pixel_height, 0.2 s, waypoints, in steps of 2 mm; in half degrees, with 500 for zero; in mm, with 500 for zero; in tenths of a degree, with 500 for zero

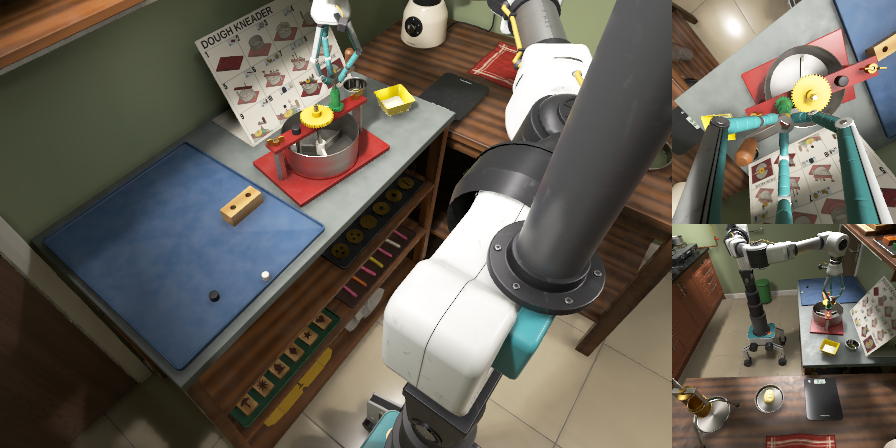R -35 621 958, -2 100 1, -98 -2 20, 21, tips 0 -16 198, 15 9 198, -15 9 199. Base. Camera 1677, -4 78 63, 100 5 0

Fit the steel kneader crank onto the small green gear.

R334081525500499498499t500523491i468481484m533480483 B500500500
